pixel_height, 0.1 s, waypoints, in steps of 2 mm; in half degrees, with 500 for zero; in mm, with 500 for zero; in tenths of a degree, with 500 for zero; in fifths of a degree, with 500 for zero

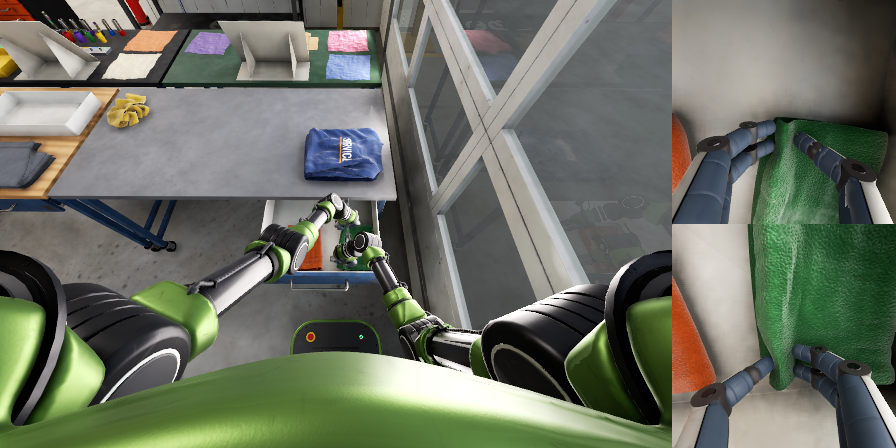R 34 962 323, -1 100 2, 100 1 -4, 19, tips 0 -20 145, 12 17 146, -12 17 146. L 48 959 495, 0 99 14, 100 0 -5, 19, tips 0 19 145, 12 -17 146, -12 -17 146. Base. Head 0 62. Camera 1644, 0 88 47, 100 0 0

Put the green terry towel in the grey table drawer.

R341261341500500500518t500495500i500512500m500513501 L344225343500500500511t500504501i500495500m500494500 B500499500 E501500
